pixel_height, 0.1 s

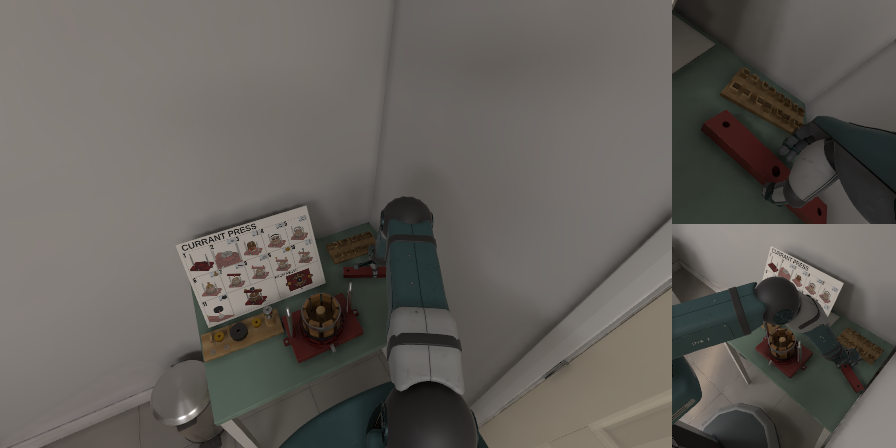R 140 979 708, 5 100 -5, -1 5 100, 45, tips 16 17 124, 21 77 125, 4 77 125. Base. Camera 1014, 0 72 69, 100 0 0

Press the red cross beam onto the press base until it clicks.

R373269022500500500501t501500500i500500500 B500500500
